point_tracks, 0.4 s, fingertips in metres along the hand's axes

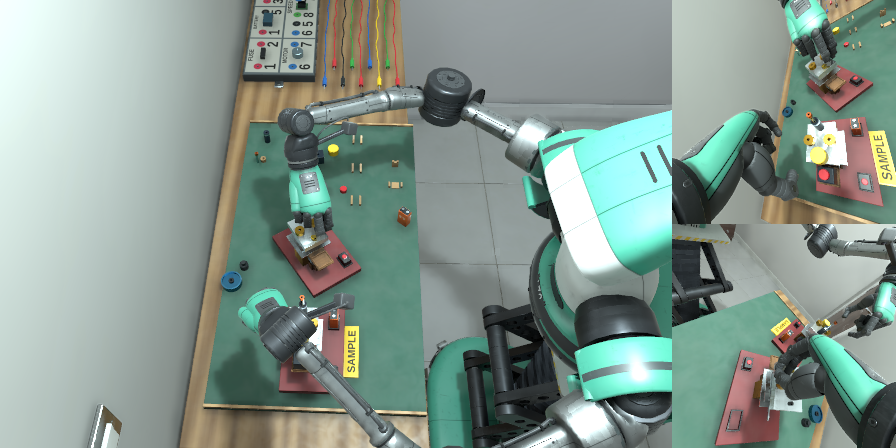R -33 -3 1232, 2 56 83, 25 80 -55, 0, tips 21 48 120, 24 59 125, 6 58 124, -10 41 60, -21 40 54. L -103 184 1056, 0 57 82, 48 72 -50, 38, tips 15 -10 114, 15 -83 115, 6 -43 74, -10 -41 66, -22 -39 60. Base. Camera 1157, 0 -57 -82
0: (316.9, 185.6, 1.133)
1: (318.1, 217.6, 1.237)
2: (320.4, 225.3, 1.226)
3 thumb: (0.021, 0.048, 0.120)
4 index: (0.024, 0.059, 0.125)
5 middle: (0.006, 0.058, 0.124)
6 ring: (-0.010, 0.041, 0.060)
7 little: (-0.021, 0.040, 0.054)
10: (270.5, 295.2, 0.957)
11: (283.9, 340.2, 1.042)
12: (269.8, 313.8, 1.070)
13 thumb: (0.015, -0.010, 0.114)
14 index: (0.015, -0.083, 0.115)
15 middle: (0.006, -0.043, 0.074)
16 ring: (-0.010, -0.041, 0.066)
17 little: (-0.022, -0.039, 0.060)
base: (0.000, 0.000, 0.000)

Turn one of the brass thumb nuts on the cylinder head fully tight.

0: (316.5, 181.9, 1.127)
1: (316.5, 210.2, 1.237)
2: (321.1, 226.4, 1.214)
3 thumb: (0.011, 0.025, 0.125)
4 index: (0.024, 0.062, 0.126)
5 middle: (0.006, 0.063, 0.125)
6 ring: (-0.010, 0.040, 0.066)
7 little: (-0.021, 0.040, 0.059)
10: (270.1, 294.9, 0.958)
11: (283.6, 339.9, 1.042)
12: (269.4, 313.5, 1.071)
14 index: (0.015, -0.082, 0.115)
15 middle: (0.006, -0.044, 0.074)
17 little: (-0.021, -0.039, 0.060)
